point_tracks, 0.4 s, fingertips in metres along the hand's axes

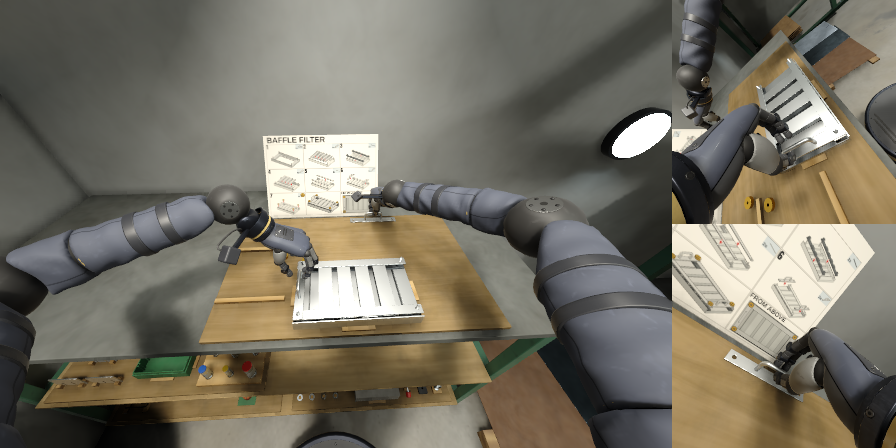R 138 -46 815, -1 60 80, -5 -80 60, 5, tips 15 35 125, 24 55 126, 6 56 126, -10 40 66, -21 39 60. L -93 115 536, -1 75 66, -100 5 -7, 21, tips 14 -29 125, 24 -65 126, 6 -64 125, -10 -41 59, -22 -40 53. Base. Camera 1401, 0 -76 -65
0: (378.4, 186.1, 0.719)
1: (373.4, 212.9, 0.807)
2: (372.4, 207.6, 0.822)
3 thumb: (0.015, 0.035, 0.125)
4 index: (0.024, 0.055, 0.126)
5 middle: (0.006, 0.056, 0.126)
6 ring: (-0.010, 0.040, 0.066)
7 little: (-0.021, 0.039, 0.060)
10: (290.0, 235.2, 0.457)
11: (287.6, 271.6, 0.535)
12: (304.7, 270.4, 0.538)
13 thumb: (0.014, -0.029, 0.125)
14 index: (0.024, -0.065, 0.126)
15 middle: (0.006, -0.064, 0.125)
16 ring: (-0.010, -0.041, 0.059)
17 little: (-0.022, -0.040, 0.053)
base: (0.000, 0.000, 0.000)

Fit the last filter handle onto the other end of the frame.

0: (380.3, 182.3, 0.701)
1: (374.8, 209.8, 0.791)
2: (373.7, 205.6, 0.803)
3 thumb: (0.017, 0.050, 0.119)
4 index: (0.022, 0.048, 0.123)
5 middle: (0.005, 0.048, 0.122)
6 ring: (-0.010, 0.040, 0.061)
7 little: (-0.020, 0.039, 0.056)
10: (274.1, 213.7, 0.508)
11: (273.6, 251.3, 0.582)
12: (289.9, 247.5, 0.593)
13 thumb: (0.015, -0.028, 0.125)
15 middle: (0.006, -0.065, 0.125)
16 ring: (-0.010, -0.040, 0.065)
17 little: (-0.021, -0.039, 0.059)
